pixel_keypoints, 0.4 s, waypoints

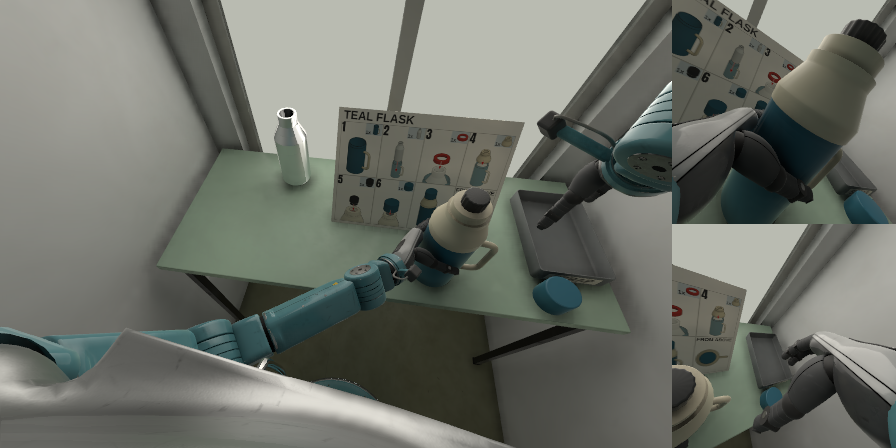R 352 -27 415, -2 53 85, 84 -45 30, 90, tips 15 -6 124, 24 99 125, 6 99 125. L 247 59 603, 95 19 24, -2 83 -56, 96, tips 16 0 126, 21 -115 116, 5 -114 123. Camera 642, 0 -56 -83

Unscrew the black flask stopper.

R740316485660451477700406486t500500500m500500500 L562524503615572509605509499t499454497i500513505m499533502
